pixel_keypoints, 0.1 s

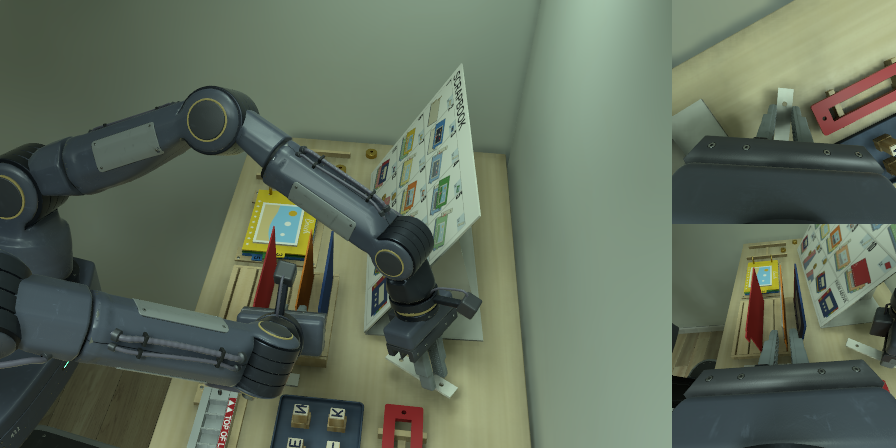R -62 127 1104, 9 -12 99, 99 8 -8, 15. L 144 222 1146, 25 85 46, -62 50 -60, 21. Base. Camera 966, 2 -75 -66

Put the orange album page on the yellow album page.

R442665500 L582609458595717466602704455 B500500500
